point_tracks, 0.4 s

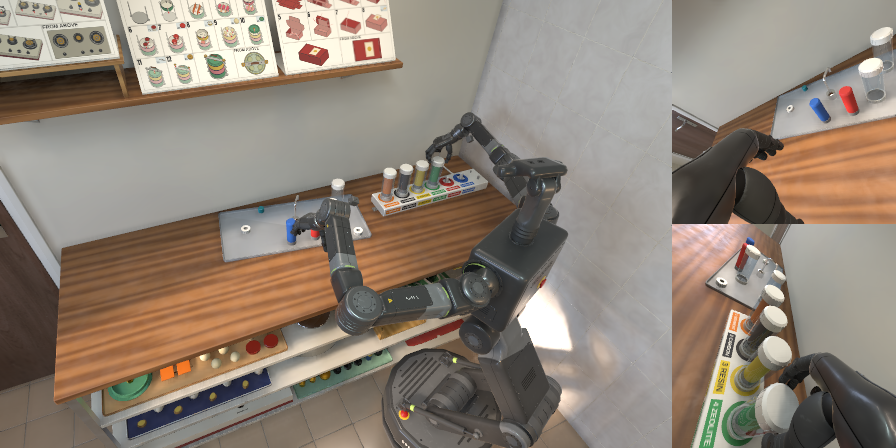R 476 -297 1911, -4 74 67, -100 -6 0, 62, tips 15 8 124, 24 85 125, 7 85 125, -10 40 66, -21 39 60. L -74 50 1354, -4 74 67, 70 50 -51, 96, tips 15 12 123, 21 -106 124, 4 -106 125, -13 -107 122, -28 -104 102. Base. Camera 2064, 4 -74 -68
0: (442.9, 136.6, 1.830)
1: (446.0, 159.8, 1.911)
2: (428.4, 158.8, 1.911)
3: (0.015, 0.008, 0.124)
4: (0.024, 0.085, 0.125)
5: (0.007, 0.085, 0.125)
6: (-0.010, 0.040, 0.066)
7: (-0.021, 0.039, 0.060)
10: (312.8, 210.6, 1.273)
11: (324.7, 247.6, 1.324)
12: (301.0, 229.2, 1.383)
13: (0.015, 0.012, 0.123)
14: (0.021, -0.106, 0.124)
15: (0.004, -0.106, 0.125)
16: (-0.013, -0.107, 0.122)
17: (-0.028, -0.104, 0.102)
base: (0.000, 0.000, 0.000)

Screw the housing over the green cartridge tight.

0: (442.7, 136.6, 1.831)
1: (444.7, 159.7, 1.912)
2: (429.4, 158.8, 1.911)
3: (0.015, 0.013, 0.124)
4: (0.024, 0.079, 0.125)
5: (0.007, 0.079, 0.125)
10: (312.6, 210.6, 1.273)
11: (324.5, 247.6, 1.325)
12: (300.9, 229.2, 1.384)
